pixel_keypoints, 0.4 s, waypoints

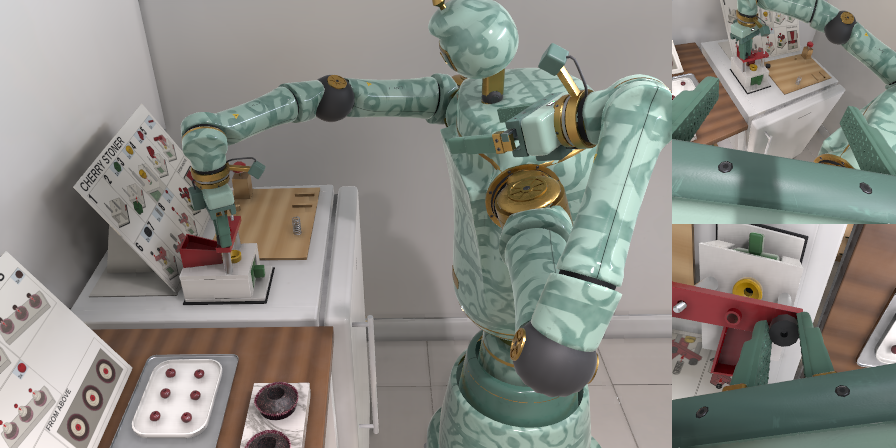R -217 24 1279, 7 84 53, 38 47 -80, 25. L 200 -128 898, -67 -2 74, 68 -43 59, 110. Base. Camera 831, -7 -85 -53

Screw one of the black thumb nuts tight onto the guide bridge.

R376435499383508502390527495 L727346499671334499619383499 B500500500
